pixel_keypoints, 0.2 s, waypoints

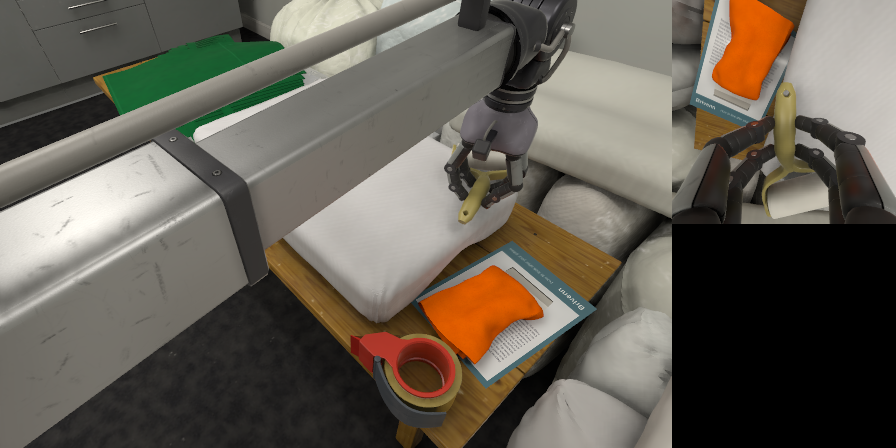R 222 -53 622, 3 70 72, -86 -35 38, 19, tips 18 -16 146, 18 19 146, -18 18 146, -18 -16 146. Camera 564, -3 -70 -72

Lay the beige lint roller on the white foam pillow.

R623333534616437535601430525t500511496i500482493m500484494r500517493
